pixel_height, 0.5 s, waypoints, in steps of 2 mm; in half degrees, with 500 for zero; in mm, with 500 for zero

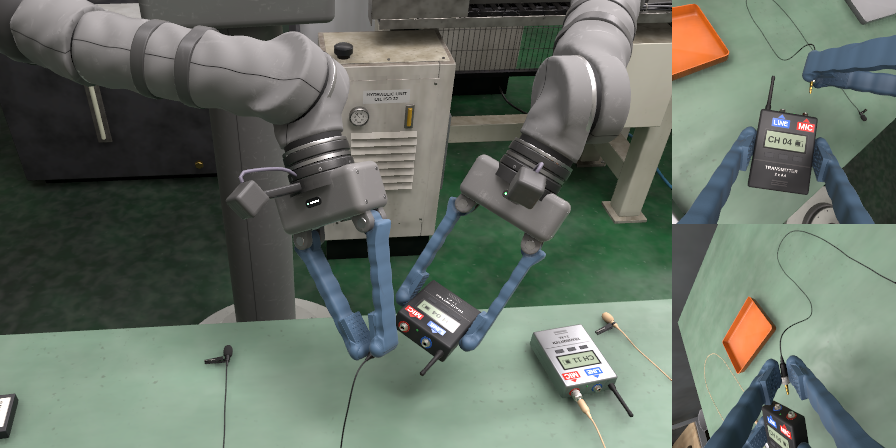R 37 464 408, 29 74 -60, -75 57 34, 8. L 112 490 469, -49 79 -36, -78 -21 59, 63. Camera 1447, 0 62 78, 100 -1 0

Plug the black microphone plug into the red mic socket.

R380335489500501499492 L440312479500500500490
